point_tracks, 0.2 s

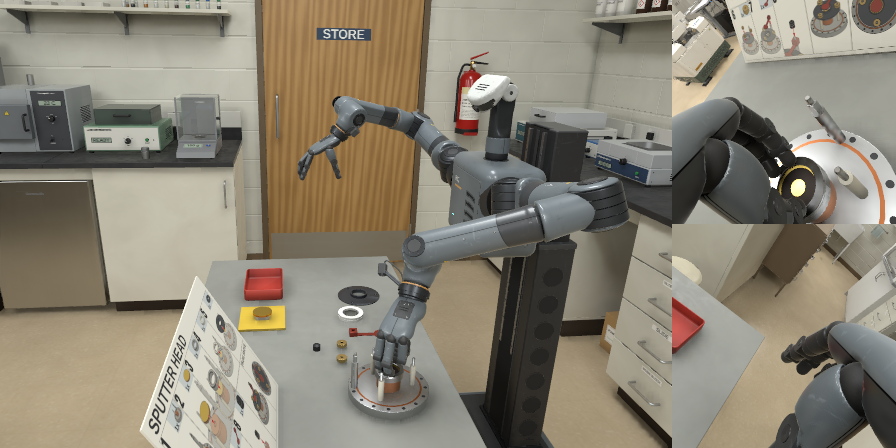R -52 -159 1658, -2 94 33, -99 1 -10, 96, tips 17 -13 122, 29 106 123, 6 107 125, -18 107 121. L 111 283 1039, -2 94 33, 48 -28 83, 29, tips 15 -24 123, 26 -70 125, 6 -70 124, -13 -40 67. Base. Camera 681, 2 -95 -33
0: (319.7, 137.7, 1.618)
1: (336.9, 174.3, 1.664)
2: (301.5, 174.4, 1.652)
3: (0.017, -0.013, 0.122)
4: (0.029, 0.106, 0.123)
5: (0.006, 0.107, 0.125)
6: (-0.018, 0.107, 0.121)
10: (393.1, 309.1, 0.999)
11: (394.0, 355.1, 1.059)
12: (384.6, 367.3, 1.018)
13: (0.015, -0.024, 0.123)
14: (0.026, -0.070, 0.125)
15: (0.006, -0.070, 0.124)
16: (-0.013, -0.040, 0.067)
base: (0.000, 0.000, 0.000)

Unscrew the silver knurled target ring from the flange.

0: (319.0, 138.0, 1.617)
1: (336.3, 174.6, 1.663)
2: (300.9, 174.7, 1.651)
10: (392.8, 313.2, 1.000)
11: (389.7, 357.5, 1.064)
12: (388.6, 372.2, 1.017)
13: (0.017, -0.024, 0.124)
14: (0.026, -0.071, 0.125)
15: (0.006, -0.070, 0.125)
16: (-0.013, -0.041, 0.067)
